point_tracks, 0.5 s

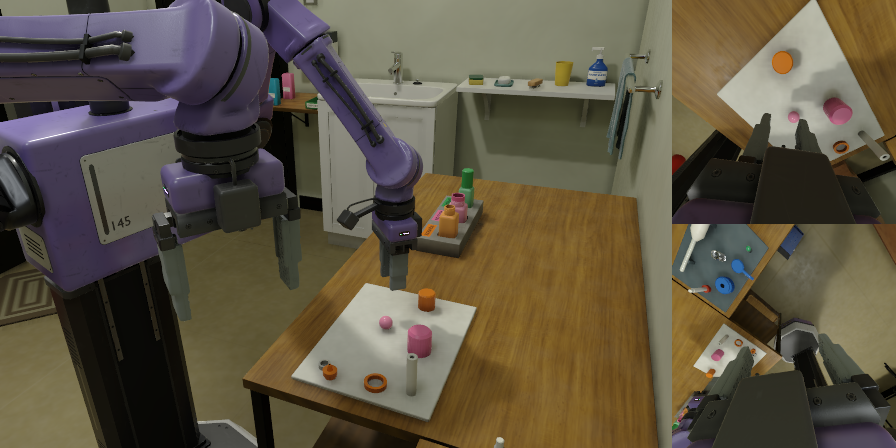R -93 59 506, 3 90 43, -89 22 -40, 94. L 102 92 956, 3 90 43, 26 41 -87, 37. Base. Camera 595, -3 -90 -43
0: (220.7, 164.6, 0.454)
1: (291.9, 270.3, 0.528)
2: (175.1, 302.7, 0.483)
10: (393.0, 213.8, 0.903)
11: (397.9, 283.2, 0.931)
12: (386.6, 267.2, 0.981)
base: (0.000, 0.000, 0.000)

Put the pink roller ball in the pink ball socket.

0: (221.5, 164.3, 0.455)
1: (292.5, 269.9, 0.529)
2: (175.8, 302.2, 0.483)
10: (386.2, 236.6, 0.892)
11: (391.1, 306.5, 0.918)
12: (380.1, 289.3, 0.969)
